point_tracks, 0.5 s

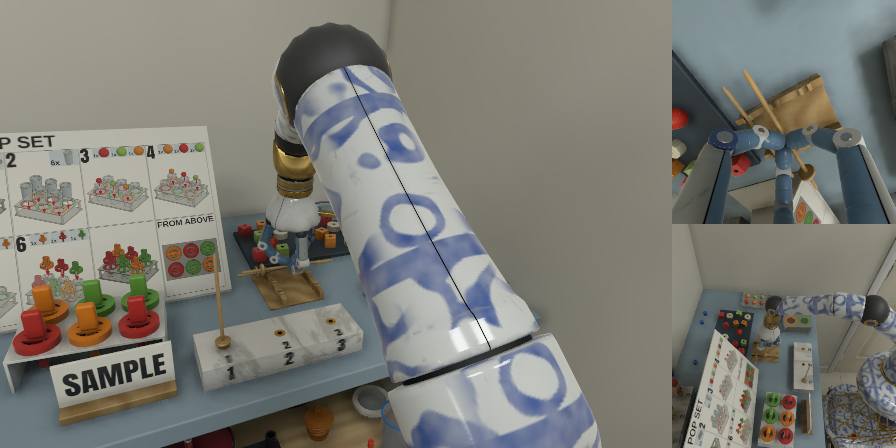R -82 76 815, -9 87 48, -56 35 -75, 2, tips 0 -8 133, 9 6 133, -7 3 133. Base. Camera 438, 5 -92 -40
0: (292.9, 205.9, 0.758)
1: (293.5, 262.6, 0.823)
2: (285.8, 267.6, 0.807)
3: (0.000, -0.008, 0.133)
4: (0.009, 0.006, 0.133)
5: (-0.007, 0.003, 0.133)
base: (0.000, 0.000, 0.000)

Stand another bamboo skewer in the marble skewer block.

0: (294.3, 196.2, 0.751)
1: (293.4, 254.4, 0.815)
2: (286.0, 258.6, 0.801)
3: (0.000, -0.005, 0.131)
4: (0.004, 0.003, 0.130)
5: (-0.003, 0.002, 0.130)
